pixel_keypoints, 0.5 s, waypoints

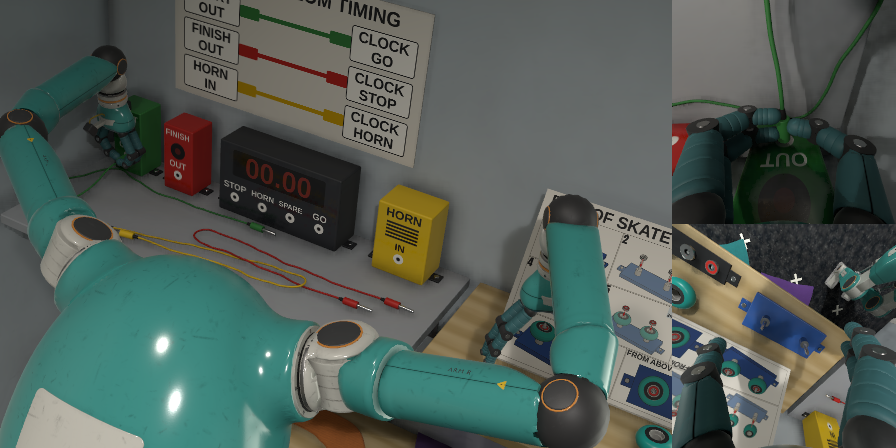R 301 193 1464, -9 85 52, -99 -3 -12, 126, tips 0 -75 146, 12 74 147, -12 74 147. L -459 -132 2084, -3 80 59, -81 -36 46, 5, tips 0 11 129, 12 -11 128, -12 -11 131. Base. Camera 1051, 8 -85 -52

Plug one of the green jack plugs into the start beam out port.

R715593501744691501651689501 L279336499283407498289411500t500484488i500511494m500516491 B500500499
